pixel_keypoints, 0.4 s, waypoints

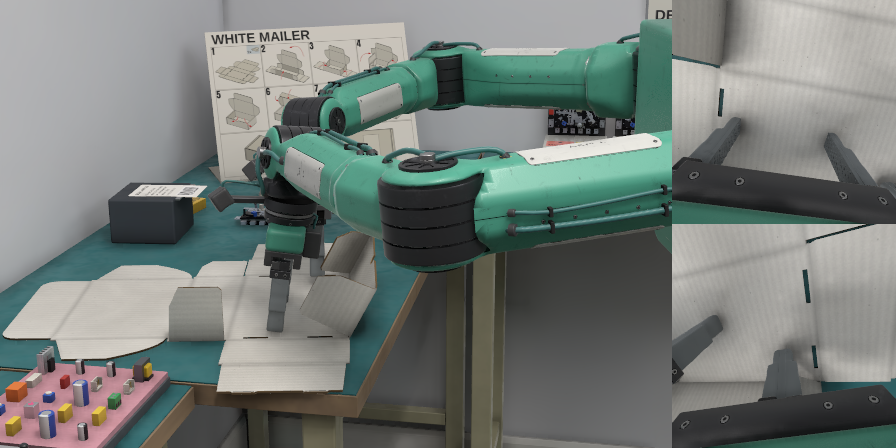R -27 63 1606, 2 100 8, 2 -8 100, 0. L -76 110 1479, -12 95 27, 2 -27 96, 100. Base. Camera 524, -2 -96 -27

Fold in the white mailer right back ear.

R436425517439549523440543525 L452508502445613504439663501
